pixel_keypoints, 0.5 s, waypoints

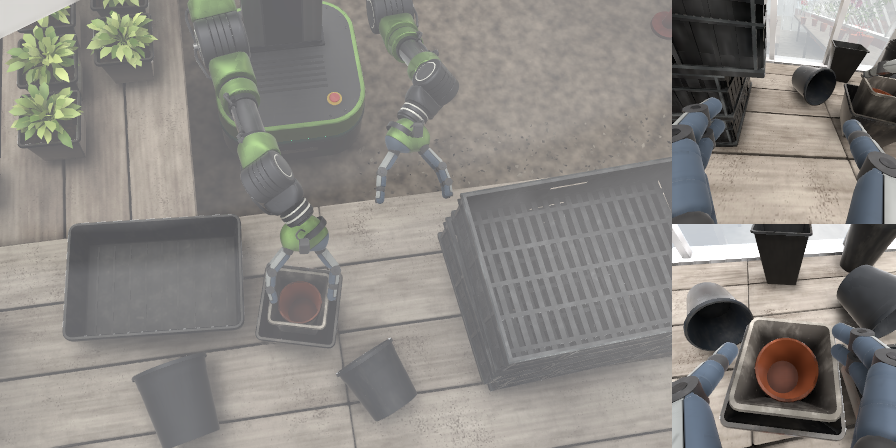R -64 132 1339, -4 97 24, -99 -1 -14, 95, tips 0 -56 146, 12 55 147, -12 56 147. L 157 -62 1419, 10 99 -9, -99 9 -9, 122, tips 0 70 146, 12 -69 147, -12 -69 147. Camera 1480, 4 -36 -93

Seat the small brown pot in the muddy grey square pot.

R463468446494564448428565447t500500500i500500500m500500500 L570366500541457500611448500t500501500i500500500m500500500
